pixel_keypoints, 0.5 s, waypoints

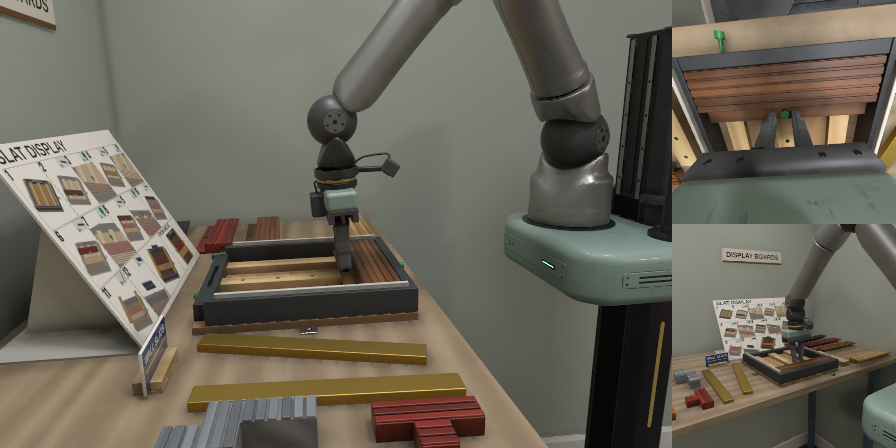R 12 56 823, 8 96 26, 11 25 -96, 21. Base. Camera 1150, -3 -97 -23

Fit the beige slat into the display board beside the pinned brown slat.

R499412555503505566515517562
